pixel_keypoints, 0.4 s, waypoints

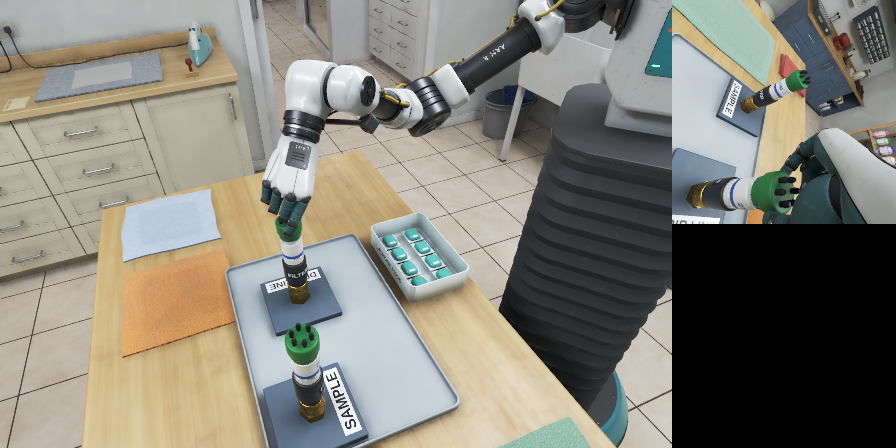R -79 -3 707, -29 73 61, -1 64 -77, 24, tips 15 19 124, 15 72 125, 6 45 63, -10 42 56, -22 41 51. Base. Camera 656, -5 -77 -64

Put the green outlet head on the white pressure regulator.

R458424466458491488445502516t501517496i502482496m500499501r500499501l501499501 B500500500
